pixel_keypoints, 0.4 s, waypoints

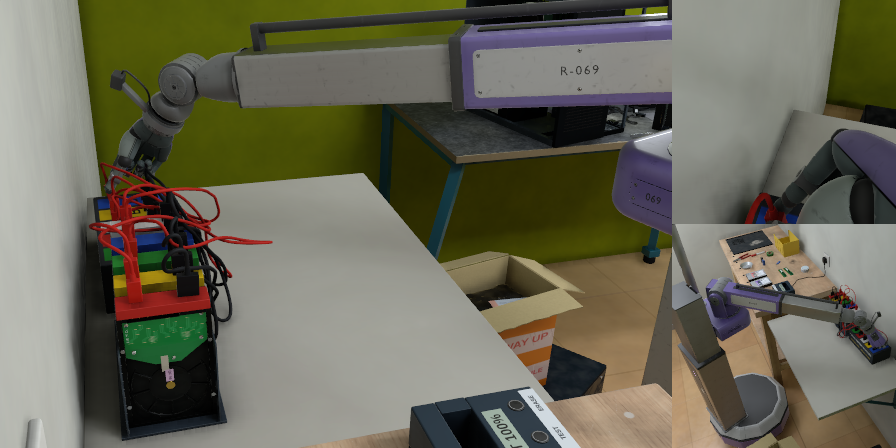R -367 -65 1266, -50 87 -2, -27 -12 96, 0, tips 15 41 123, 16 59 122, 7 33 72, -8 29 64, -17 31 57. Base. Camera 604, 2 -90 -43

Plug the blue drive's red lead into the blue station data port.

R312348492276444496276441499t502517493i503486496m500500499r500500499l501500500 B500500500
